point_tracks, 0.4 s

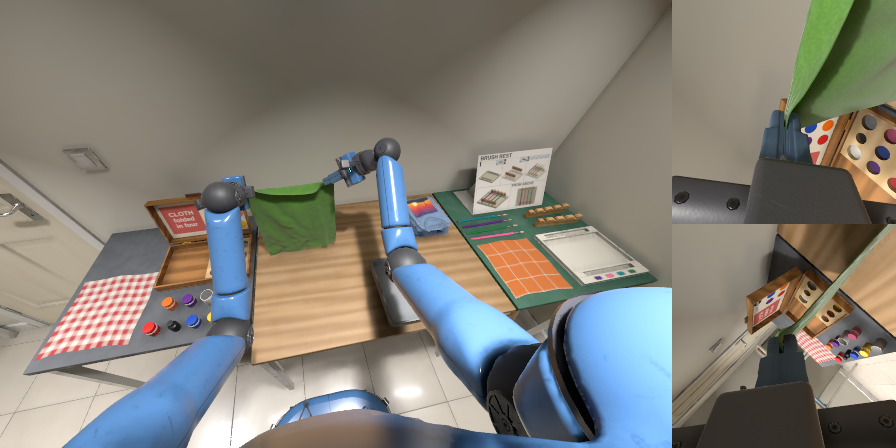R -27 -148 763, -76 25 60, 42 89 16, 2. L -294 -106 725, -15 -21 97, 10 97 23, 2. Base. Camera 845, 0 -68 -74
0: (355.9, 165.5, 0.691)
1: (325.8, 176.7, 0.761)
2: (328.5, 182.6, 0.764)
10: (233.4, 193.3, 0.609)
11: (244.8, 193.6, 0.727)
12: (243.4, 186.8, 0.722)
base: (0.000, 0.000, 0.000)

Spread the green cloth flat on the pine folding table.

0: (355.9, 165.0, 0.693)
1: (325.9, 176.5, 0.763)
2: (328.4, 181.9, 0.767)
10: (233.8, 192.8, 0.611)
11: (245.0, 192.9, 0.730)
12: (243.8, 186.6, 0.725)
